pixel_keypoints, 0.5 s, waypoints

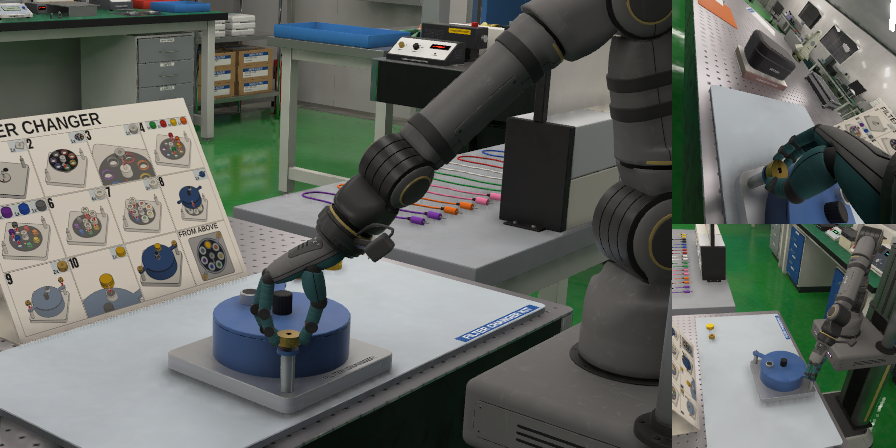R -51 121 1230, -4 97 26, -99 -7 8, 18, tips 13 24 104, 20 55 106, 5 56 105. Base. Camera 537, 4 -97 -26

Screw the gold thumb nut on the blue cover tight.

R457505501457666494448655508t502514496i498490497m500493498 B500500500
